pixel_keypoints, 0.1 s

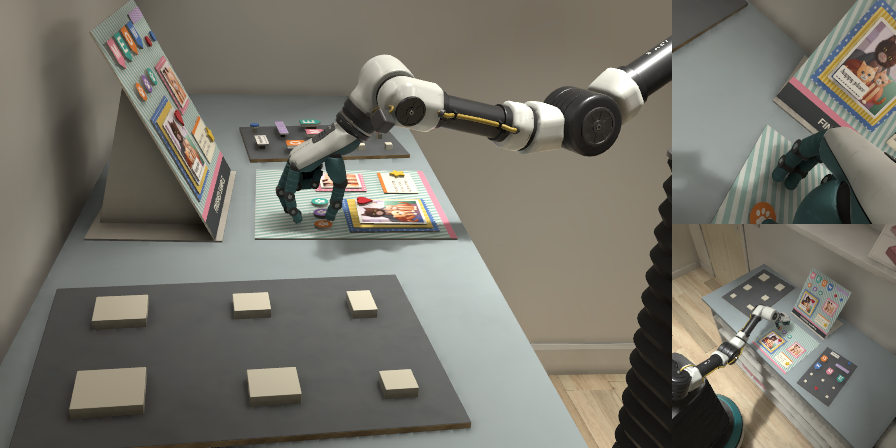R -34 -18 1267, -3 92 39, -100 0 -9, 35, tips 15 22 125, 24 71 126, 7 72 125, -10 40 65, -22 40 57. Base. Camera 506, 4 -92 -39

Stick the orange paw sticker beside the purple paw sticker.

R471370500487483500451483500t500500500i500500500m500500500r500500500l500500501 B500500500
